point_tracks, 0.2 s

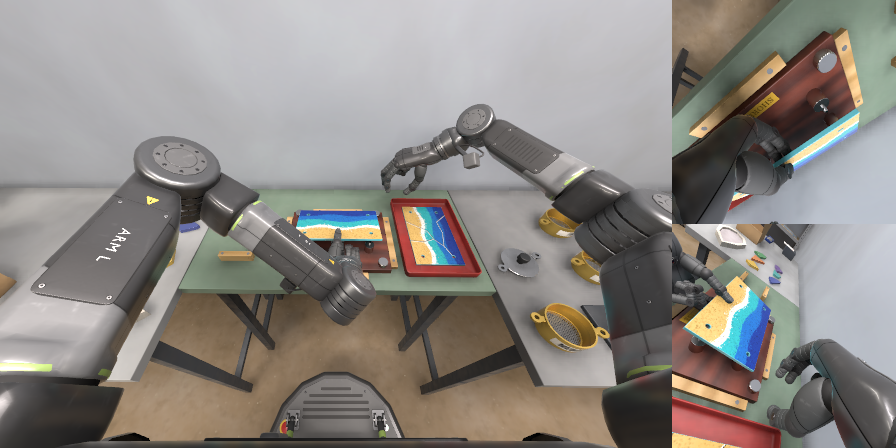R 171 -98 619, -15 64 76, -97 -23 1, 36, tips 15 22 124, 24 72 126, 6 73 125, -10 40 66, -21 39 60. L 5 23 565, 1 -80 61, 0 -61 -80, 2, tips 15 -46 122, 23 -63 125, 6 -63 124, -10 -43 56, -22 -42 51. Base. Head 0 46. Camera 527, 0 -66 -75
0: (415.0, 149.1, 0.529)
1: (406.6, 189.9, 0.619)
2: (387.0, 185.2, 0.620)
3: (0.015, 0.022, 0.124)
4: (0.024, 0.072, 0.126)
5: (0.006, 0.073, 0.125)
6: (-0.010, 0.040, 0.066)
7: (-0.021, 0.039, 0.060)
10: (336.8, 277.1, 0.492)
11: (337.1, 229.7, 0.556)
12: (337.0, 234.7, 0.573)
13: (0.015, -0.046, 0.122)
14: (0.023, -0.063, 0.125)
15: (0.006, -0.063, 0.124)
16: (-0.010, -0.043, 0.056)
17: (-0.022, -0.042, 0.051)
base: (0.000, 0.000, 0.000)
head: (0.000, 0.806)

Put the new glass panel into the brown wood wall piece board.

0: (415.0, 149.1, 0.528)
1: (406.6, 189.9, 0.619)
2: (387.0, 185.2, 0.619)
3: (0.015, 0.021, 0.123)
4: (0.024, 0.073, 0.125)
10: (336.8, 277.8, 0.494)
11: (337.0, 230.6, 0.559)
12: (337.0, 235.1, 0.575)
13: (0.018, -0.068, 0.110)
14: (0.022, -0.052, 0.122)
15: (0.006, -0.054, 0.120)
17: (-0.021, -0.042, 0.051)
